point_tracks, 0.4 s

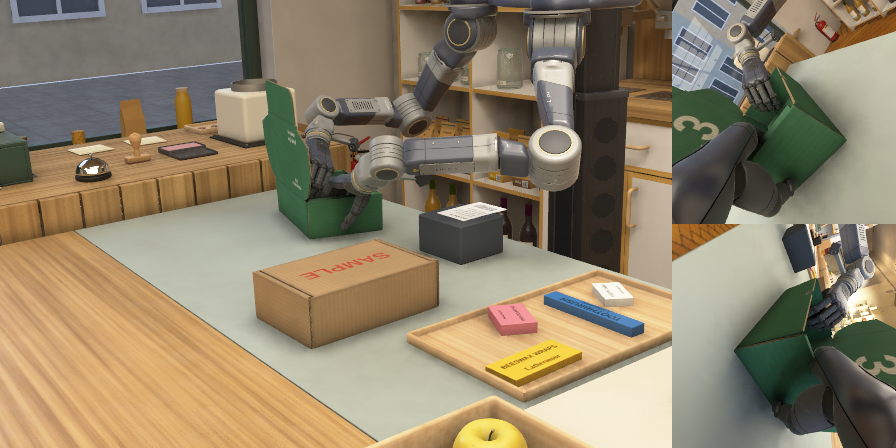R -64 -61 2024, -41 91 -1, 37 15 -91, 6, tips 16 41 123, 20 62 124, 4 61 125, -12 62 121, -27 63 110. L 16 -3 1799, -31 85 44, 25 51 -82, 4, tips 15 -38 122, 22 -56 124, 5 -57 124, -12 -58 122, -28 -61 109. Base. Camera 1338, -5 -96 -28
0: (328.7, 149.9, 2.026)
1: (305.8, 196.2, 2.036)
2: (309.6, 197.6, 2.012)
3: (0.016, 0.041, 0.123)
4: (0.020, 0.062, 0.124)
5: (0.004, 0.061, 0.125)
6: (-0.012, 0.062, 0.121)
7: (-0.027, 0.063, 0.110)
10: (361.4, 171.1, 1.747)
11: (344.4, 224.7, 1.789)
12: (341.4, 218.7, 1.809)
13: (0.015, -0.038, 0.122)
14: (0.022, -0.056, 0.124)
15: (0.005, -0.057, 0.124)
16: (-0.012, -0.058, 0.122)
17: (-0.028, -0.061, 0.109)
base: (0.000, 0.000, 0.000)

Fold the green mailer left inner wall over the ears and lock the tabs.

0: (329.5, 152.5, 2.026)
1: (306.3, 198.5, 2.033)
2: (309.3, 199.7, 2.015)
3: (0.014, 0.049, 0.120)
4: (0.021, 0.060, 0.123)
5: (0.004, 0.060, 0.124)
7: (-0.027, 0.062, 0.110)
10: (368.6, 179.7, 1.777)
11: (344.7, 232.6, 1.796)
12: (342.0, 228.9, 1.814)
13: (0.016, -0.044, 0.121)
14: (0.020, -0.057, 0.124)
15: (0.005, -0.056, 0.123)
16: (-0.012, -0.056, 0.121)
17: (-0.027, -0.059, 0.109)
